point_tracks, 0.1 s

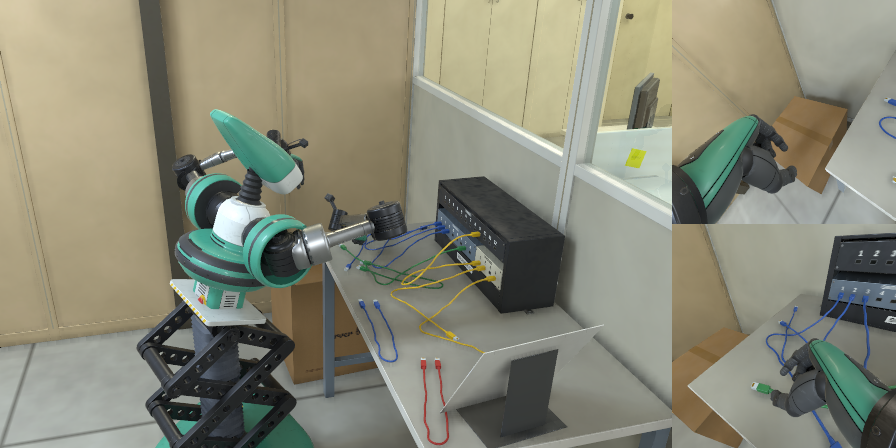R 44 50 2219, -26 48 84, 89 -21 40, 14, tips 15 26 124, 15 67 125, 7 44 75, -10 41 66, -21 39 59. L -133 -150 2323, 21 92 34, -26 39 -88, 14, tips 15 -27 124, 15 -68 126, 6 -43 74, -10 -40 66, -21 -39 59. Base. Camera 1776, 0 -91 -41
0: (357.2, 220.6, 2.118)
1: (343.2, 238.2, 2.212)
2: (351.8, 236.1, 2.225)
3: (0.015, 0.026, 0.124)
4: (0.015, 0.067, 0.125)
5: (0.007, 0.044, 0.075)
6: (-0.010, 0.041, 0.066)
7: (-0.021, 0.039, 0.059)
10: (291.5, 151.5, 2.281)
11: (297.6, 184.0, 2.308)
12: (300.5, 181.0, 2.338)
13: (0.015, -0.027, 0.124)
14: (0.015, -0.068, 0.126)
15: (0.006, -0.043, 0.074)
16: (-0.010, -0.040, 0.066)
17: (-0.021, -0.039, 0.059)
base: (0.000, 0.000, 0.000)

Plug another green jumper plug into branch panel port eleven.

0: (356.8, 221.3, 2.122)
1: (342.9, 238.9, 2.216)
2: (351.4, 236.7, 2.230)
3: (0.016, 0.026, 0.125)
4: (0.015, 0.066, 0.125)
5: (0.006, 0.044, 0.075)
10: (291.5, 151.5, 2.281)
11: (297.6, 184.0, 2.308)
12: (300.5, 180.9, 2.337)
13: (0.015, -0.026, 0.124)
